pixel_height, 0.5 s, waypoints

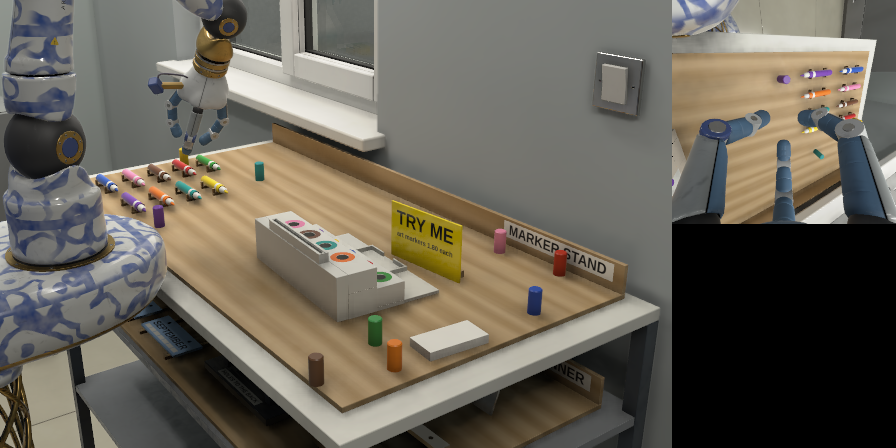R -269 418 1484, -34 89 29, 3 -30 95, 38, tips 0 -27 147, 23 13 146, -23 13 146. Base. Camera 612, -1 37 93, 100 2 0

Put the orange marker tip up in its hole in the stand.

R165165096516541531501t500500500i500500500m500500500 B500500500
